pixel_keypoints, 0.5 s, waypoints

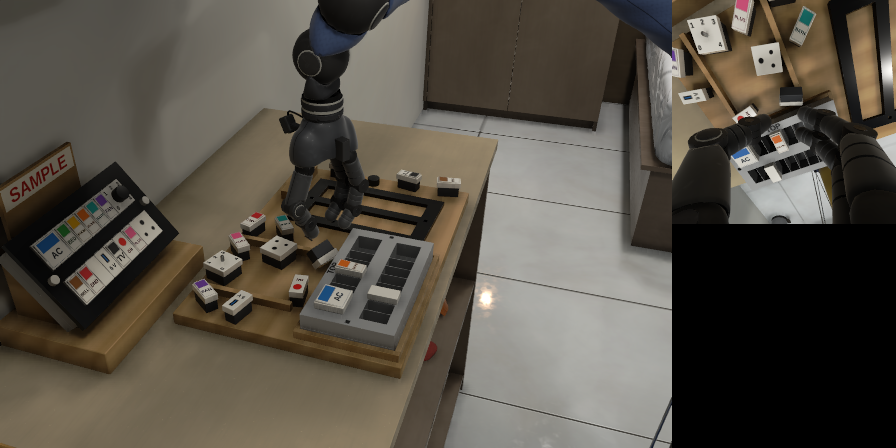R -17 -6 1074, 1 84 54, 73 -37 57, 33, tips 0 -28 177, 15 27 178, -15 27 178. Base. Camera 697, -1 -84 -54

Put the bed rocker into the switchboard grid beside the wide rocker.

R486388501471504496504479505t500490500i500510500m500509500 B500500500
